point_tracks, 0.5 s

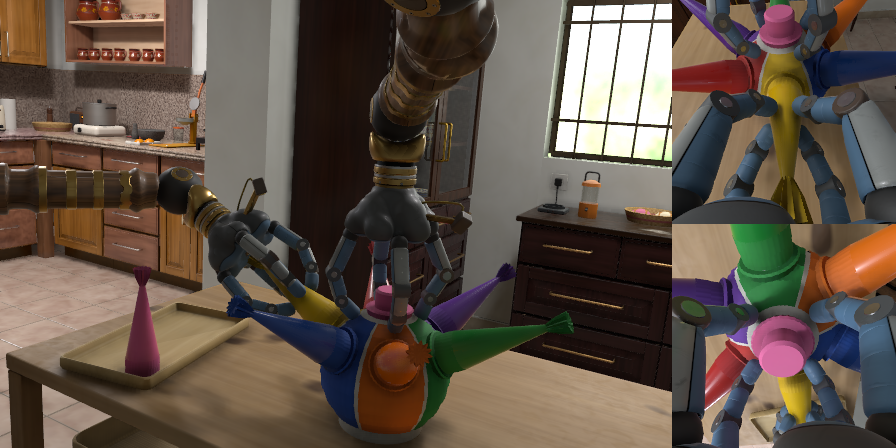R 73 123 888, -5 98 18, -99 -3 -11, 79, tips 0 -51 179, 53 -3 178, 1 48 178, -49 -2 178. L -60 110 961, 74 59 -31, -6 -41 -91, 30, tips 0 26 178, 24 1 178, 0 -23 178, -26 0 178. Camera 466, 6 -98 -19
0: (390.7, 226.4, 0.866)
1: (418.8, 307.8, 0.893)
2: (351.6, 306.9, 0.883)
3: (0.000, -0.051, 0.179)
4: (0.053, -0.003, 0.178)
5: (0.001, 0.048, 0.178)
6: (-0.049, -0.002, 0.178)
10: (243.8, 246.7, 0.999)
11: (295.0, 287.8, 0.939)
12: (298.5, 297.5, 0.984)
13: (0.000, 0.026, 0.178)
14: (0.024, 0.001, 0.178)
15: (0.000, -0.023, 0.178)
16: (-0.026, 0.000, 0.178)

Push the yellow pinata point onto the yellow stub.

0: (393.7, 228.4, 0.864)
1: (424.1, 310.0, 0.894)
2: (349.7, 308.3, 0.881)
3: (0.000, -0.055, 0.179)
4: (0.054, 0.000, 0.179)
5: (0.000, 0.056, 0.179)
6: (-0.054, 0.000, 0.179)
10: (243.7, 246.7, 1.000)
11: (294.5, 286.8, 0.936)
12: (298.8, 298.2, 0.988)
13: (0.000, 0.032, 0.179)
14: (0.030, 0.001, 0.178)
15: (0.000, -0.029, 0.178)
16: (-0.031, 0.000, 0.179)
